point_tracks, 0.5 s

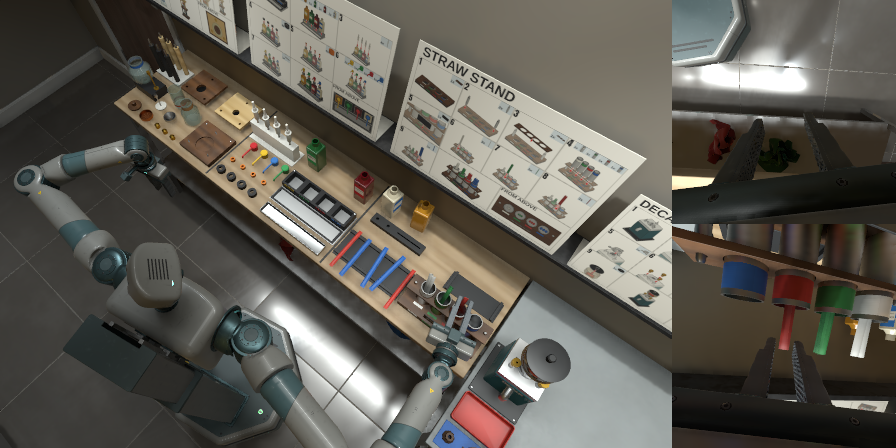R 393 243 1329, 46 -68 58, -89 -41 23, 24. L -651 -130 1657, 1 45 89, -88 -41 22, 55. Base. Camera 1488, -2 -46 -89
0: (451.6, 334.7, 1.259)
1: (470.4, 305.6, 1.324)
2: (456.6, 299.1, 1.334)
10: (152.0, 171.2, 1.550)
11: (156.5, 185.0, 1.665)
12: (172.2, 192.7, 1.648)
base: (0.000, 0.000, 0.000)

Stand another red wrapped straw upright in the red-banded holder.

0: (448.0, 332.3, 1.234)
1: (458.2, 291.7, 1.272)
2: (441.7, 291.5, 1.294)
10: (151.7, 171.2, 1.550)
11: (156.3, 185.0, 1.665)
12: (171.9, 192.7, 1.648)
